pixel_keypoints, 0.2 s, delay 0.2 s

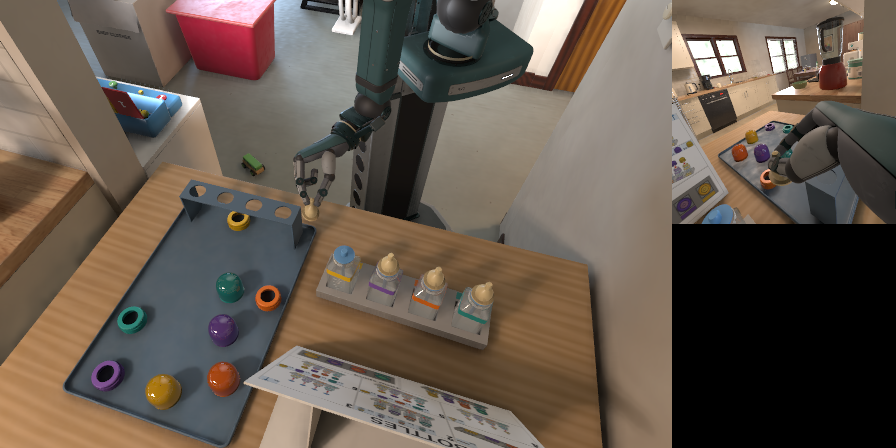R -49 -49 802, -8 100 -5, -98 -8 -17, 0, tips 15 36 124, 16 55 125, 7 45 63. Base. Camera 812, 2 -60 -80

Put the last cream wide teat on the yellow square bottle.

R500404443509499443499500440t501509497i501492497m500500500 B500500500
